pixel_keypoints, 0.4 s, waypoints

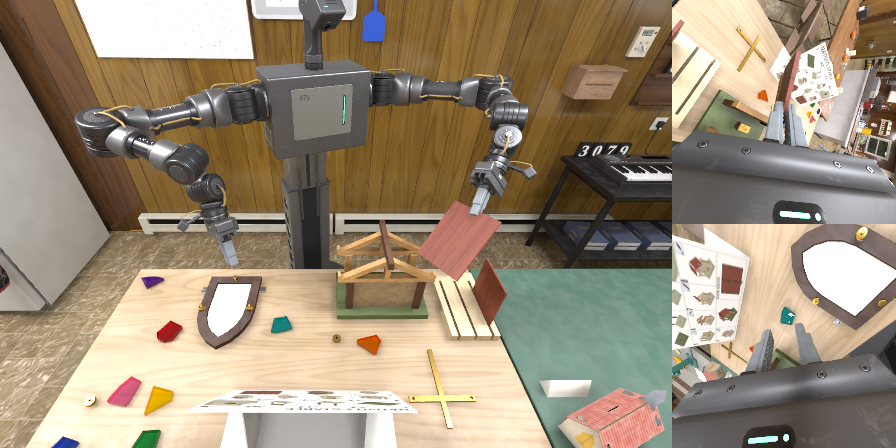R -296 100 883, 22 93 29, -60 -11 79, 31. L 365 -31 816, -42 90 -12, -65 -39 -65, 5. Base. Camera 882, 1 -79 -62

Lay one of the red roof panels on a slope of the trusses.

R381492500 L622438615612482576611487572 B500500500
